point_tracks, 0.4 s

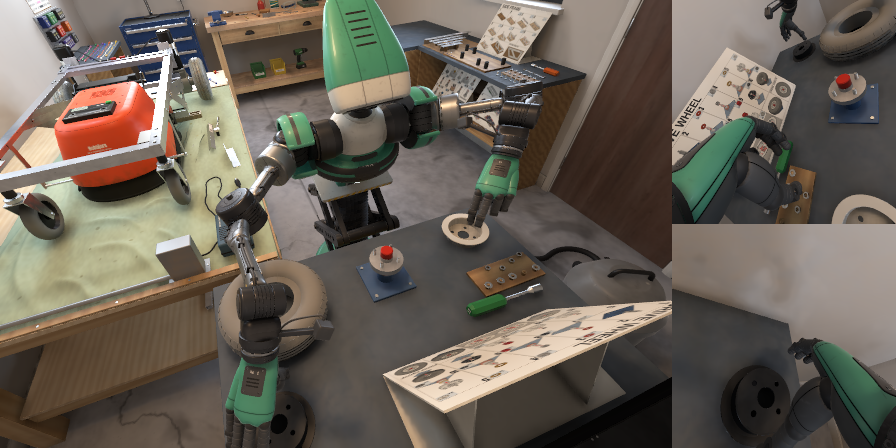R -106 334 544, 7 72 69, -18 69 -70, 96, tips 15 -22 117, 21 116 118, 4 117 119, -13 117 115, -28 114 96. L 330 -25 728, 7 73 68, 50 -61 61, 44, tips 16 -17 124, 23 -76 125, 6 -76 125, -10 -40 66, -22 -39 59. Base. Camera 690, -7 -72 -69
0: (257.0, 390.8, 0.462)
1: (283.7, 380.6, 0.585)
2: (262.2, 455.8, 0.503)
3: (0.015, -0.022, 0.117)
4: (0.021, 0.116, 0.118)
5: (0.004, 0.117, 0.119)
6: (-0.013, 0.117, 0.115)
7: (-0.028, 0.114, 0.096)
10: (491.3, 168.4, 0.646)
11: (480.2, 204.3, 0.747)
12: (474.1, 220.8, 0.708)
13: (0.016, -0.017, 0.124)
14: (0.023, -0.076, 0.125)
15: (0.006, -0.076, 0.125)
16: (-0.010, -0.040, 0.066)
17: (-0.022, -0.039, 0.059)
base: (0.000, 0.000, 0.000)

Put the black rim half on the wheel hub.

0: (261.6, 394.8, 0.477)
1: (286.7, 384.1, 0.600)
2: (266.3, 457.6, 0.519)
3: (0.015, -0.022, 0.118)
10: (491.2, 168.4, 0.646)
11: (480.2, 204.3, 0.747)
12: (474.1, 220.8, 0.708)
13: (0.015, -0.016, 0.125)
14: (0.024, -0.076, 0.125)
17: (-0.021, -0.039, 0.059)
base: (0.000, 0.000, -0.001)
